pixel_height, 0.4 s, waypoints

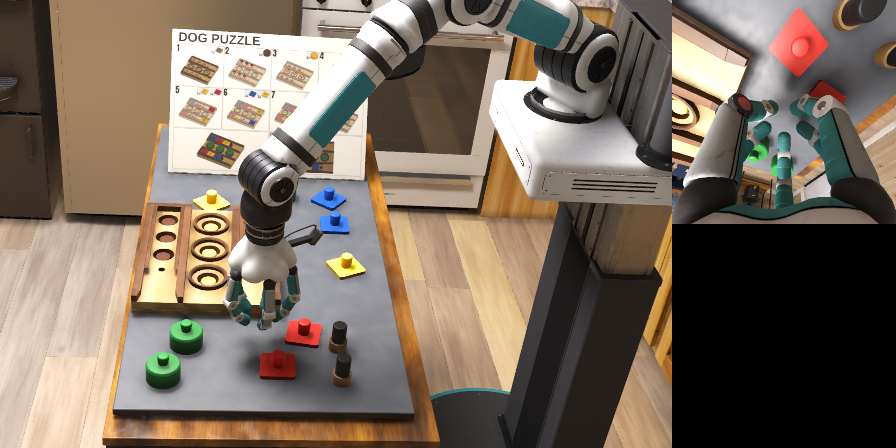R -37 948 1192, 0 100 0, -32 0 -95, 34, tips 0 -25 147, 24 -7 147, 14 20 146, -15 20 147, -24 -8 147. Base. Camera 1033, 5 54 84, 100 -9 0

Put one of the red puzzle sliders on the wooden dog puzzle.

R279342068500500500499t500500500i500500500m500499500r500501500l500500500 B500500500
